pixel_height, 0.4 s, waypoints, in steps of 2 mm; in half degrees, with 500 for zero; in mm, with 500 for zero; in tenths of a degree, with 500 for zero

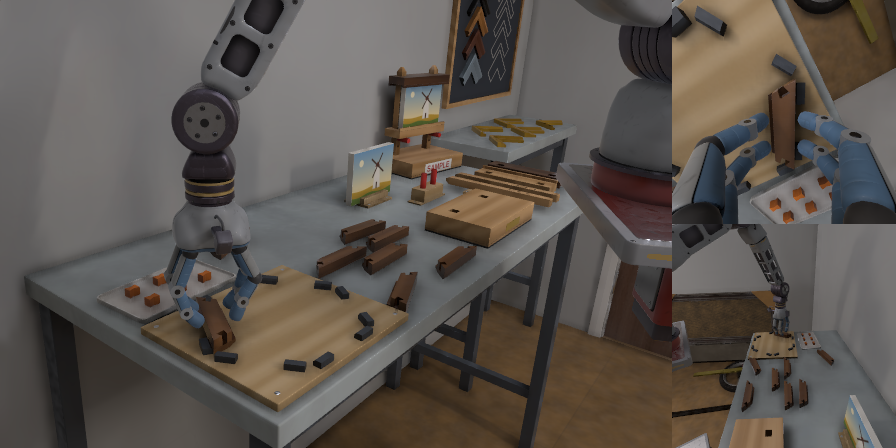R -143 386 705, 1 100 -1, -92 1 -39, 32, tips 18 -24 146, 18 24 147, -18 24 147, -18 -24 146. Base. Camera 1252, 2 35 94, 100 -5 0

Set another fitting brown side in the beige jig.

R216268447500514500503t500499500i500501500m500501500r500499500 B500500500
